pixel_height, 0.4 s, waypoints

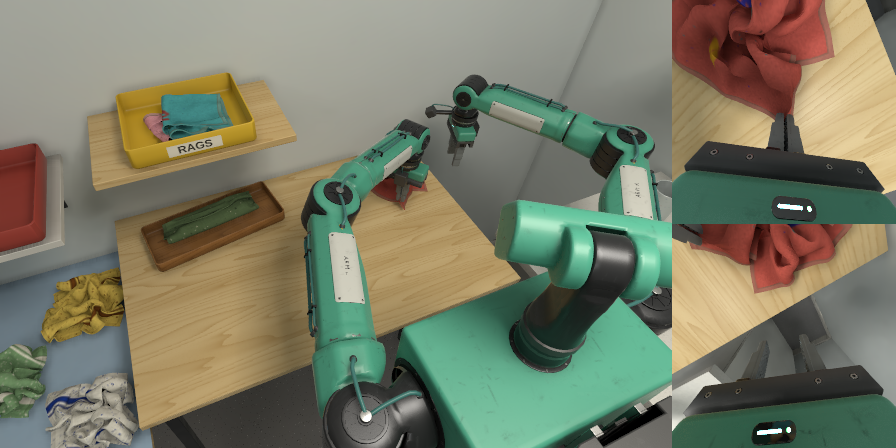R 348 822 1009, 0 100 1, -6 -1 100, 46. L 192 884 903, -1 100 0, 89 1 -46, 2. Base. Camera 921, 0 74 67, 100 -1 0

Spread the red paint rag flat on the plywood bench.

R438161086 L392194056499525500498 B500500500
